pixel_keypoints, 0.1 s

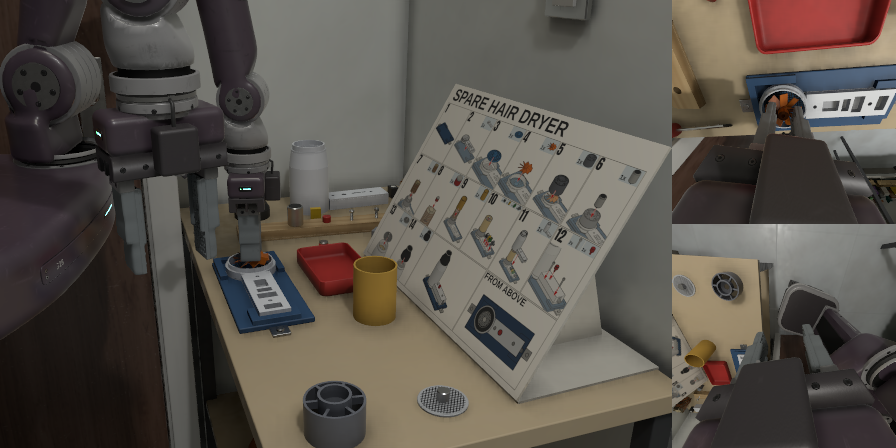R -143 22 586, 0 94 35, -85 19 -50, 52. L -126 36 995, 0 93 36, 7 36 -93, 24. Base. Camera 429, 0 -94 -35

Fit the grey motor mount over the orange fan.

R339344507390533509309561504 L410406496 B500500500
